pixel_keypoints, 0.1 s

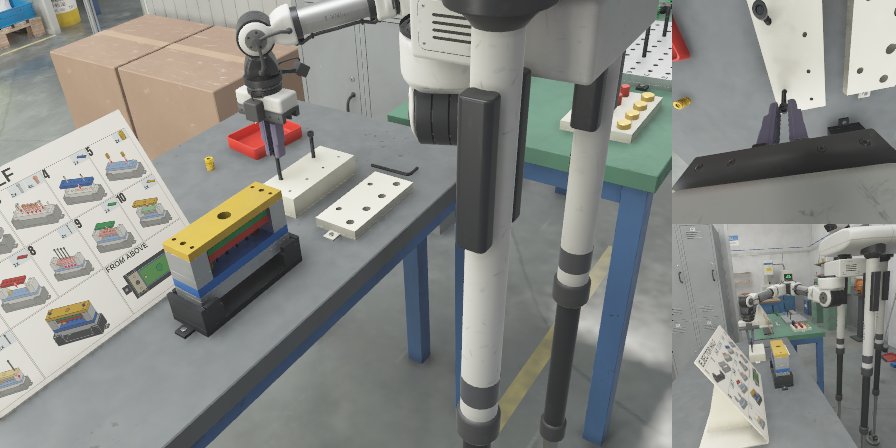R -115 -142 1282, 10 82 56, 79 28 -55, 12. Base. Camera 698, -10 -82 -56

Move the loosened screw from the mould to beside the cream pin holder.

R429303502436389500443392505 B500500500
